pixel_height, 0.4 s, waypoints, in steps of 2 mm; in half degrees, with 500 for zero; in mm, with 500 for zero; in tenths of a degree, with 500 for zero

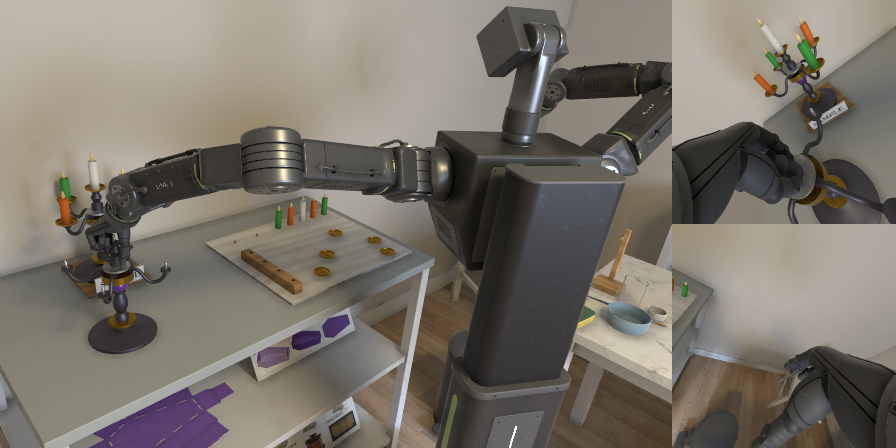R 559 360 1464, 0 100 0, -24 0 97, 81, tips 13 -10 103, 18 89 104, 3 90 105, -11 90 102, -24 88 86. L -402 535 921, 1 100 -2, 85 -1 -53, 18, tips 16 -24 104, 20 -55 105, 5 -54 105, -8 -34 49, -18 -33 44. Base. Camera 1543, 4 42 91, 100 -9 0

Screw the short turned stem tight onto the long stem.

R516139592500500500500 L115256504502602499485t499497499i500502500m500502500r500499499l500500499 B500500500
